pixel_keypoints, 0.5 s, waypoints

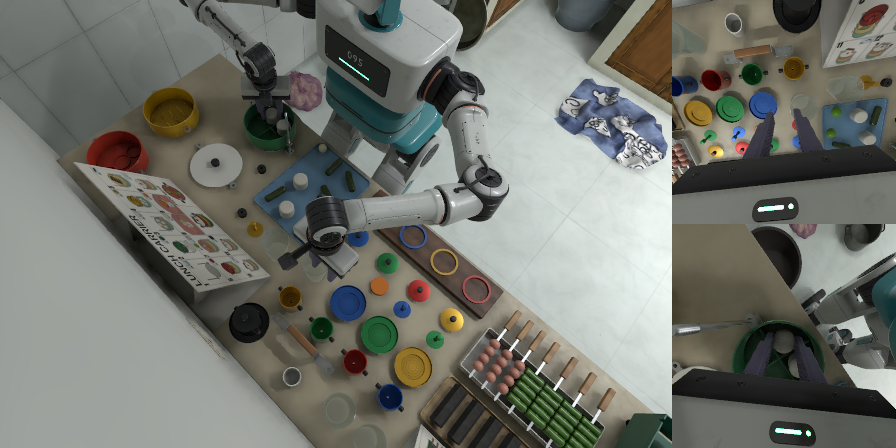R -194 -332 1239, -4 24 97, 100 -1 4, 39. L -25 99 905, -3 41 91, -73 -63 26, 36. Base. Camera 1045, 4 -41 -91

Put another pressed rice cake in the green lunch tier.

R429291477423326479446326479 L488536500 B500500500
